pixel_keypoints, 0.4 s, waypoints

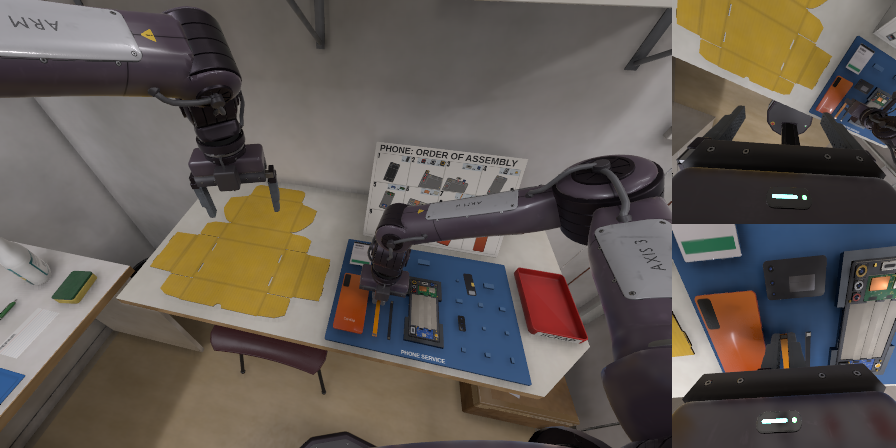R 115 200 732, 0 67 74, 98 16 -14, 10. L -176 -33 528, 0 68 74, 99 -10 9, 110. Base. Camera 706, 0 -67 -74

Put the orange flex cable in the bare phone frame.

R561565481548602483557604484 L390393500 B500500500
